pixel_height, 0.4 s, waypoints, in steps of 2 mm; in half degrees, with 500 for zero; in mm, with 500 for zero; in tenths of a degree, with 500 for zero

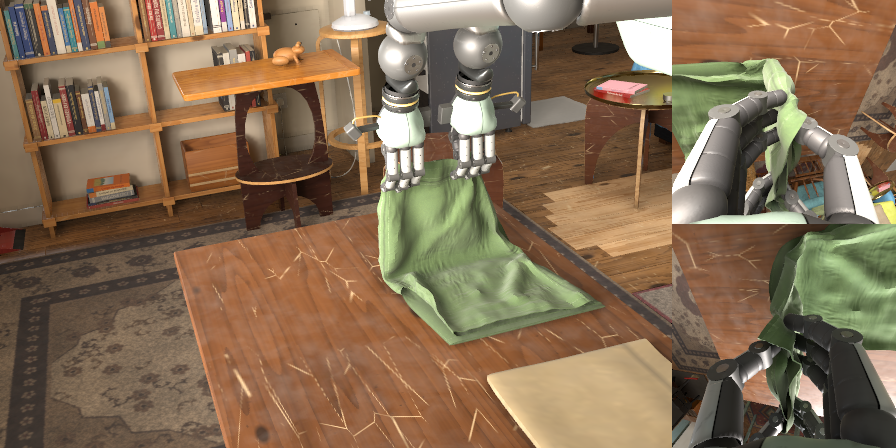R 186 525 1373, -7 97 23, 29 24 -93, 5, tips 0 -10 143, 23 9 145, 0 13 146, -23 8 145. L 63 525 1336, -8 97 22, -28 -24 93, 3, tips 0 9 144, 23 -6 145, 0 -12 147, -23 -6 145. Base. Camera 1509, -3 41 91, 100 8 0

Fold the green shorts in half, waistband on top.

R472184480505500501495t500507497i500498499m500493498r500499499 L403198480505500501497t500493497i500502499m500507498r500502499 B500500500
